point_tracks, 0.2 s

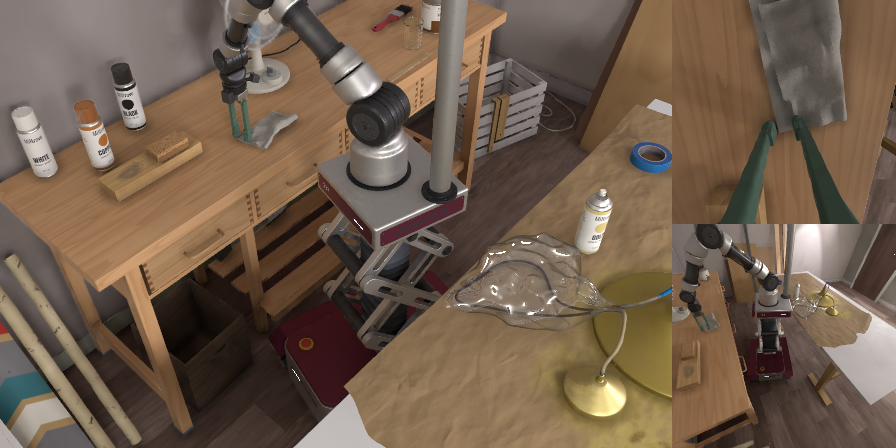R -285 -274 2074, 3 72 69, 84 36 -40, 25. Camera 2111, -3 -72 -69
0: (235.9, 99.2, 1.991)
1: (235.0, 130.5, 2.083)
2: (246.8, 135.0, 2.065)

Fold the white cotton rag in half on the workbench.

0: (235.9, 99.6, 1.992)
1: (235.0, 130.8, 2.085)
2: (246.8, 135.4, 2.066)
